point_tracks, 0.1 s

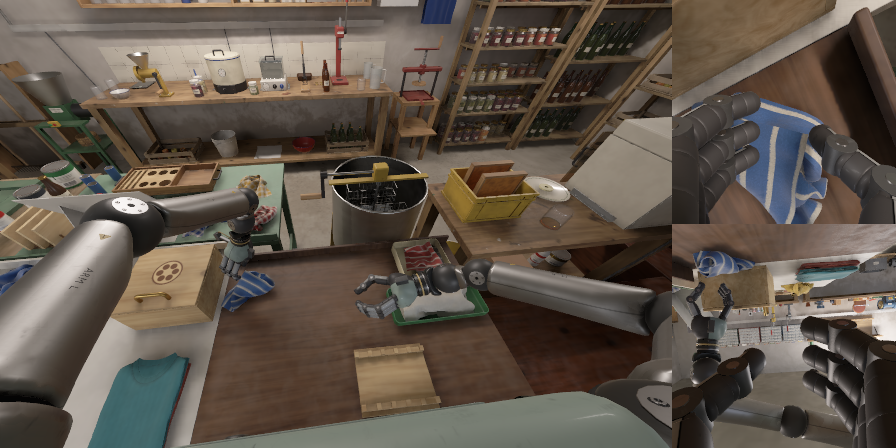R 72 207 623, -95 28 14, 11 72 -69, 27, tips 0 -23 145, 23 21 146, 0 22 147, -23 21 147. L -353 160 813, -30 73 61, 38 -50 78, 36, tips 0 28 145, 23 -26 147, 0 -26 147, -23 -26 147. Base. Camera 777, 0 -69 -73
0: (403.8, 287.1, 0.606)
1: (359.4, 289.6, 0.639)
2: (362.5, 305.5, 0.607)
3: (0.000, -0.023, 0.145)
4: (0.023, 0.021, 0.146)
5: (0.000, 0.022, 0.147)
6: (-0.023, 0.021, 0.147)
10: (239.0, 244.9, 0.739)
11: (243.2, 262.2, 0.834)
12: (232.1, 272.2, 0.791)
13: (0.000, 0.028, 0.145)
14: (0.023, -0.026, 0.147)
15: (0.000, -0.026, 0.147)
16: (-0.023, -0.026, 0.147)
base: (0.000, 0.000, 0.000)

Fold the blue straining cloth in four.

0: (403.8, 287.1, 0.606)
1: (359.4, 289.6, 0.639)
2: (362.5, 305.6, 0.607)
4: (0.023, 0.020, 0.146)
5: (0.000, 0.021, 0.147)
6: (-0.023, 0.020, 0.146)
10: (239.0, 244.9, 0.740)
11: (243.2, 262.1, 0.835)
12: (232.1, 272.2, 0.792)
